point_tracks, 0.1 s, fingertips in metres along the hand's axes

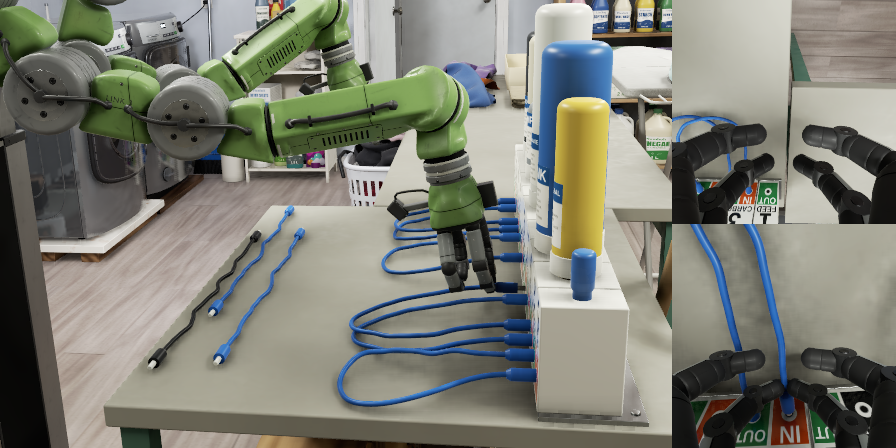R 187 81 1150, 26 94 22, 24 -29 93, 26, tips 18 -21 130, 18 21 130, -18 10 145, -18 -8 144. L 58 -161 1627, 33 92 23, 17 -30 94, 26, tips 18 21 131, 18 -21 130, -18 -16 146, -18 16 146. Base. Camera 463, -4 -95 -29
0: (454.2, 198.9, 1.124)
1: (473.1, 290.1, 1.129)
2: (476.3, 277.9, 1.172)
3 thumb: (0.018, -0.021, 0.130)
4 index: (0.018, 0.021, 0.130)
5 middle: (-0.018, 0.010, 0.145)
6 ring: (-0.018, -0.008, 0.144)
10: (345.0, 77.0, 1.600)
11: (367.3, 135.3, 1.649)
12: (364.0, 140.3, 1.605)
13 thumb: (0.018, 0.021, 0.131)
14 index: (0.018, -0.021, 0.130)
15 middle: (-0.018, -0.016, 0.146)
16 ring: (-0.018, 0.016, 0.146)
base: (0.000, 0.000, 0.000)

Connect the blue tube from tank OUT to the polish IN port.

0: (456.6, 198.3, 1.123)
1: (475.8, 289.6, 1.128)
2: (478.7, 277.4, 1.171)
3 thumb: (0.018, -0.021, 0.131)
4 index: (0.018, 0.021, 0.131)
5 middle: (-0.018, -0.007, 0.138)
6 ring: (-0.018, 0.011, 0.134)
10: (345.3, 77.1, 1.599)
11: (367.5, 135.4, 1.649)
12: (364.2, 140.4, 1.605)
16 ring: (-0.018, 0.017, 0.146)
